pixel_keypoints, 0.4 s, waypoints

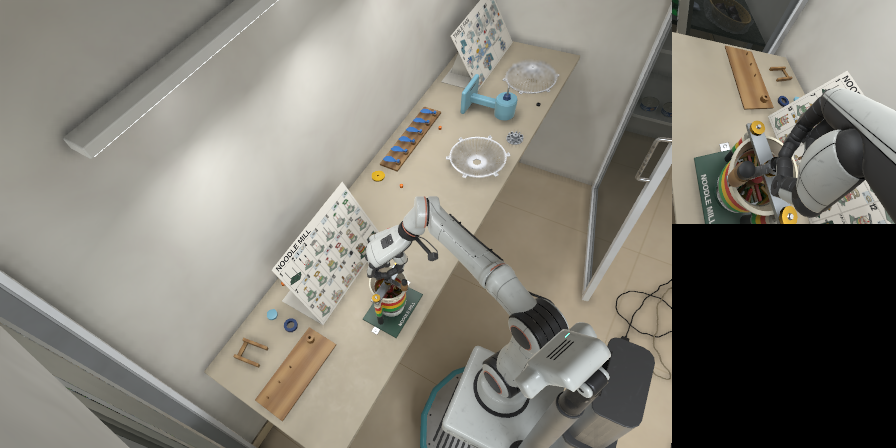R 163 164 1486, 15 59 80, -97 23 2, 0, tips 24 57 153, 27 72 155, 10 64 89, -14 61 79, -31 59 72. Base. Camera 1527, -16 -58 -80

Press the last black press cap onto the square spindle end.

R546546503552574502546576502t502516492i503486492m500500501r499500500l501500501 B500500500
